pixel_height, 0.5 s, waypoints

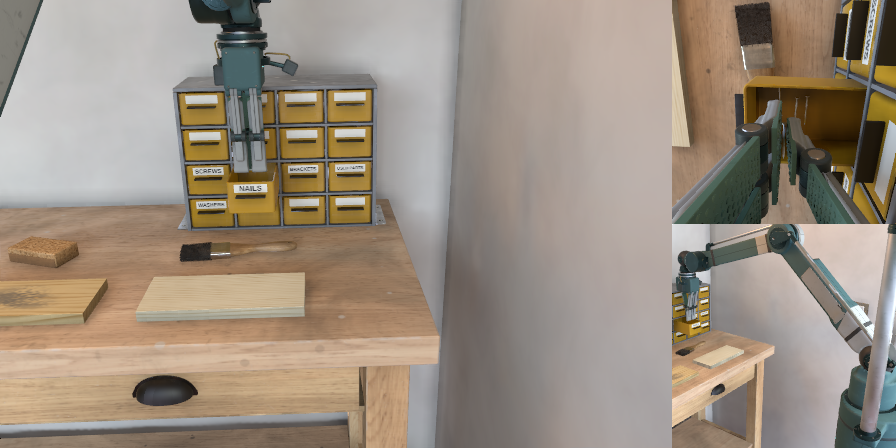R -167 306 1111, 0 100 -3, -5 3 100, 5. Camera 480, 0 37 93, 100 1 0

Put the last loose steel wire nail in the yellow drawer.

R249171150500500500495
